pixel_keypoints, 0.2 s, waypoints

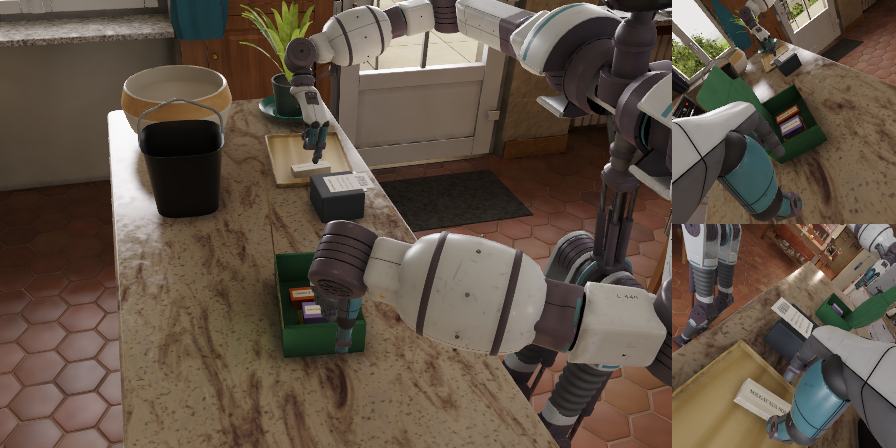R -66 -201 1883, -13 84 52, 33 53 -78, 36, tips 21 19 153, 21 97 155, 9 55 93. L 1 170 1138, -3 84 54, 22 53 -82, 38, tips 21 -18 153, 22 -98 155, 9 -55 93. Base. Camera 938, 3 -84 -55

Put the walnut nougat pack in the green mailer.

R480339508472393507478407508t500500500i500500500m500500500 L502565501502669502496638499t500500500i500500500m499500500 B500500500
